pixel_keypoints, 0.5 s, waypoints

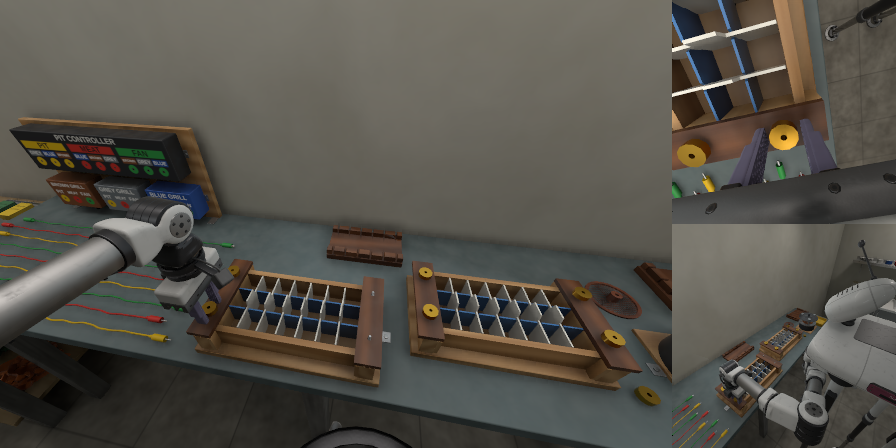R -258 170 516, 0 78 62, -17 61 -77, 37. Base. Camera 1409, 0 -78 -63

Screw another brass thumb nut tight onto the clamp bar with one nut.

R351564500375617473369630528 B500500500
